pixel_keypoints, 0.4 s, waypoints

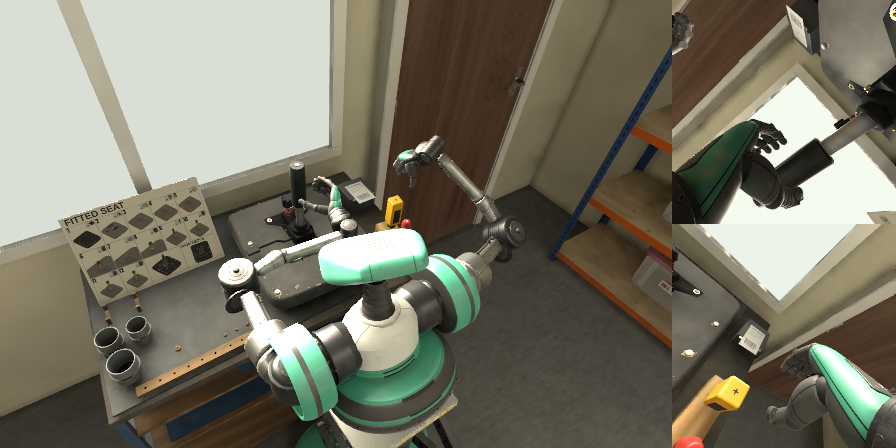R 236 -152 1382, 9 64 77, -40 -68 61, 55, tips 15 12 125, 21 82 126, 4 82 126, -13 83 122, -28 85 109. L -83 -93 1315, -88 -35 32, -48 59 -65, 67, tips 15 -6 124, 21 -87 125, 4 -87 125, -12 -88 122, -27 -90 109. Base. Camera 1914, 2 -71 -71

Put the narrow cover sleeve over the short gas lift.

R571389500576442497562420502t500500500i500500500m500500500r500500500l500500500 L505474500466465502479445498t500500500i500500500m500500500r500500500l500500500 B500500500
